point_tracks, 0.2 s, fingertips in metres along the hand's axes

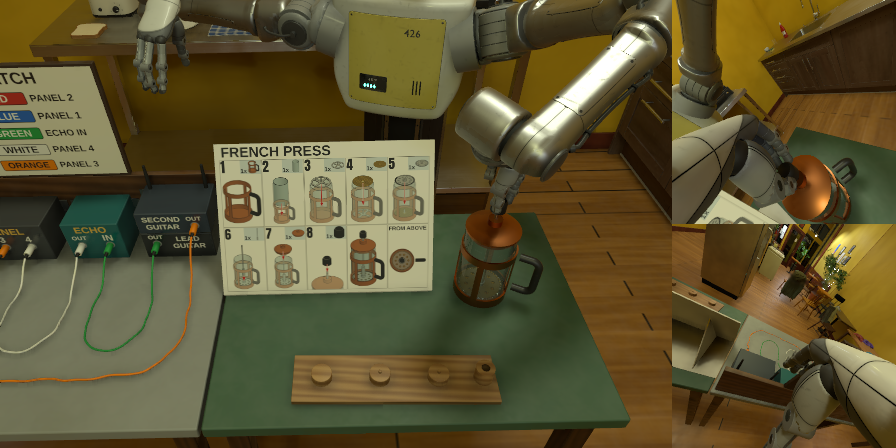R -337 -314 1073, 2 74 67, -30 64 -71, 104, tips 9 -10 133, 25 112 135, 7 113 135, -11 113 131. L 285 -39 892, 2 75 66, -54 57 -63, 19, tips 16 -34 134, 25 -68 135, 6 -69 135, -11 -46 60. Base. Camera 803, -2 -74 -67
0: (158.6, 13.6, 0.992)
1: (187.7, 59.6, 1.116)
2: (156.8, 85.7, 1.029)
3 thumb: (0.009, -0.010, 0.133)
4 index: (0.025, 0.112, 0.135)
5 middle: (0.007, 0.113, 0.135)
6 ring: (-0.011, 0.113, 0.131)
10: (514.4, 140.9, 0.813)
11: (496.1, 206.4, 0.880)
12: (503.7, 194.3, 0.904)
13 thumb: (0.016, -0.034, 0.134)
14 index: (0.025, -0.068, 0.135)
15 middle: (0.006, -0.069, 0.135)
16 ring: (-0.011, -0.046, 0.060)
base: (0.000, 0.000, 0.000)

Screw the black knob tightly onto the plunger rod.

0: (158.5, 13.5, 0.993)
1: (187.7, 59.5, 1.117)
2: (156.8, 85.5, 1.030)
10: (515.9, 140.6, 0.812)
11: (502.2, 204.3, 0.883)
12: (499.5, 195.5, 0.901)
13 thumb: (0.019, -0.068, 0.118)
14 index: (0.022, -0.051, 0.129)
15 middle: (0.006, -0.050, 0.126)
16 ring: (-0.011, -0.045, 0.061)
